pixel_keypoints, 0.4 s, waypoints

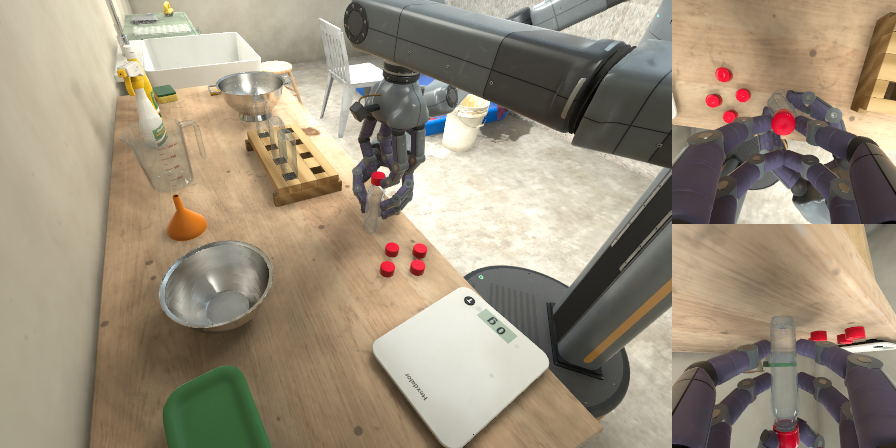R 83 -40 698, -36 89 -29, 92 28 -28, 25, tips 22 -22 175, 22 22 175, -22 22 175, -22 -22 175. L 101 -103 653, -2 74 67, -52 -58 63, 21, tips 22 19 176, 22 -22 176, -22 -7 171, -22 7 171. Camera 490, 2 -75 -67

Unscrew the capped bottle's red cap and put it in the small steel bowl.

R555400502531467499544472504t500516493i500479492m500479492r500524490 L549329513537415494550417528t500477490i500533485m500517492r500483492
